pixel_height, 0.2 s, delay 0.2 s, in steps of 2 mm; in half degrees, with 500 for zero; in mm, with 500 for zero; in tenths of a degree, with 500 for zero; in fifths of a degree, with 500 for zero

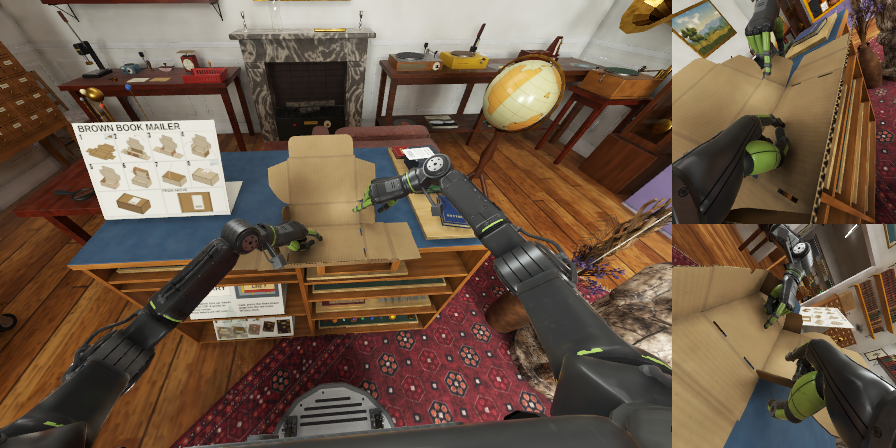R 111 484 514, -27 91 31, -96 -21 -20, 43, tips 15 14 124, 15 100 126, 6 44 74, -10 40 66, -22 39 60. L -102 554 409, 14 98 13, -68 19 -70, 0, tips 32 -78 95, 29 -110 121, 6 -40 64, -10 -38 59, -22 -37 55. Base. Head -4 47. Camera 1392, 0 73 68, 100 0 0

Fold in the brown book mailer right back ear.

R370208454500500500491t500506500i500498500m500500500r500500501l500500500 L301252412496500505500t500500500i498516505m500500500r500500500l500500499 B500500500
